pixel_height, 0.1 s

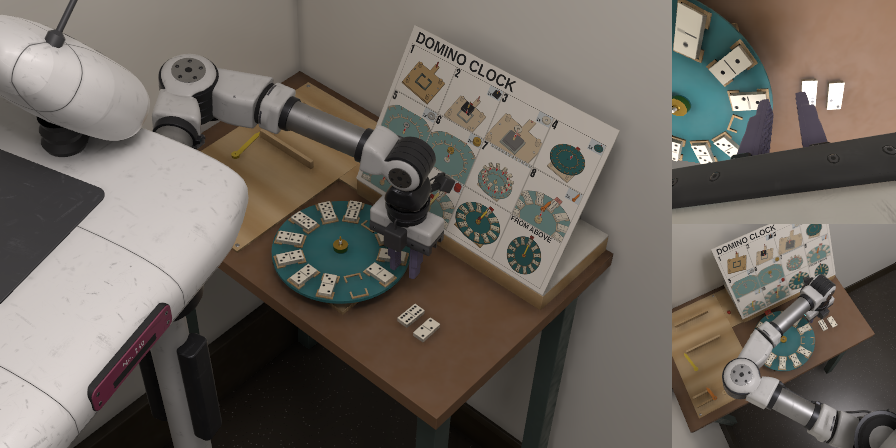R 92 1345 1257, 0 100 0, 83 0 -56, 26. Base. Camera 1422, -1 70 71, 100 2 0

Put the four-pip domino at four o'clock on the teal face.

R419290070500512500500 B500500500
